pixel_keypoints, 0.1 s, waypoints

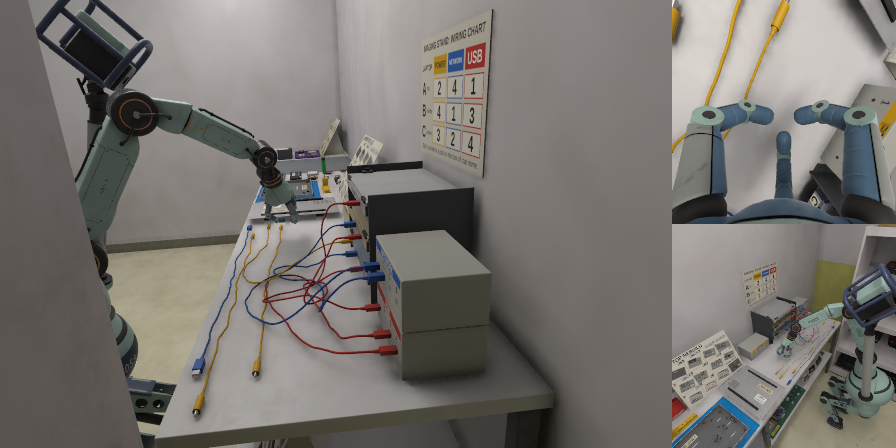R -151 -15 1321, 25 74 63, 95 -30 -3, 27, tips 0 -21 132, 18 11 132, -19 11 133. Base. Camera 448, -6 -95 -31

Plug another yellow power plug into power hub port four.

R440449533443491536453485544i500500500m501499500 B500500500
